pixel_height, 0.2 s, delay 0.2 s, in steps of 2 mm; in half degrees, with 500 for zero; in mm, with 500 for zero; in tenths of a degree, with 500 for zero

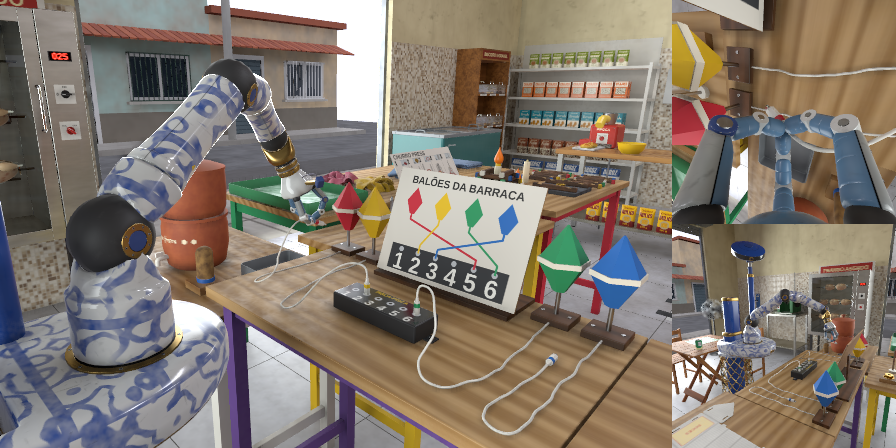R -57 338 1219, 39 91 16, -86 42 -29, 2, tips 0 -8 131, 9 4 133, -9 4 132. Base. Camera 1278, 0 27 96, 100 -1 0

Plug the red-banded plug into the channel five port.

R328214487496544526498t500501499i494498496m505498497 B500500500
